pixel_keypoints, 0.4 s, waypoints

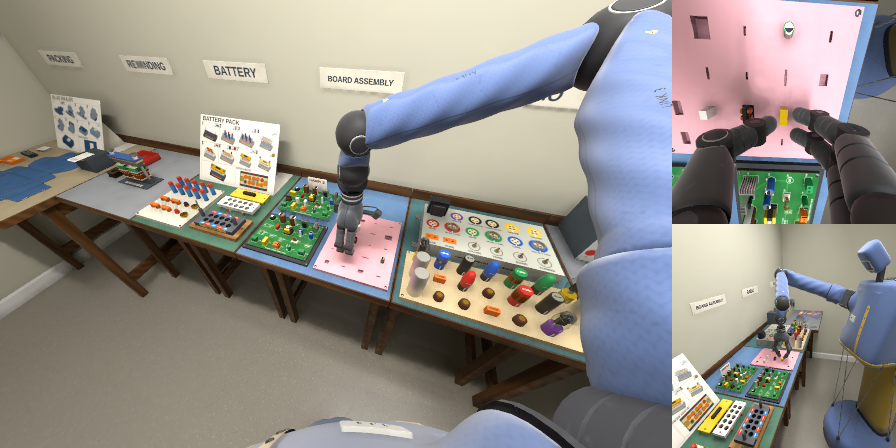R 42 62 724, 0 73 68, -34 64 -69, 18, tips 0 -21 176, 15 20 178, -15 19 178. Base. Head -7 43. Camera 1423, 0 -73 -68

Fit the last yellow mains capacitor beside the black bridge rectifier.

R513494524513530517510539527t500501500i500500500 B500500500 E501500
